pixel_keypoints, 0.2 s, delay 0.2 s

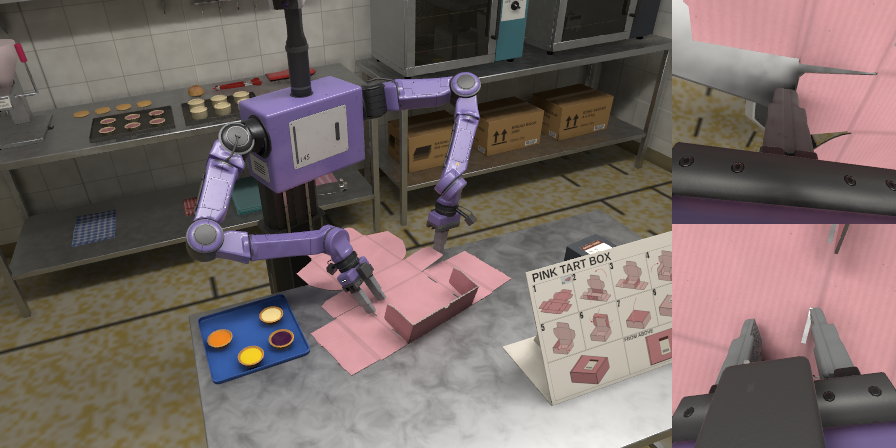R 107 216 1472, 56 82 15, -52 48 -70, 50. L 319 73 1656, -8 89 45, -82 20 -54, 0. Base. Camera 1838, -7 -84 -54

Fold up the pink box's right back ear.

R515568503544607506532632502 L609475495594527482598528484 B500500500
